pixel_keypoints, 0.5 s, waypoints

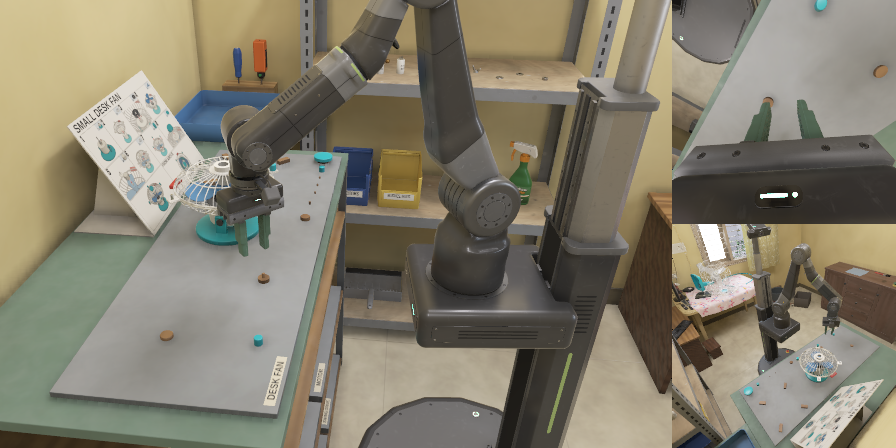R -153 39 1101, -1 86 52, -80 30 -52, 33. Base. Camera 1578, 1 -86 -51

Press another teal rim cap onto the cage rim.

R417557422434635427407653425 B500500500
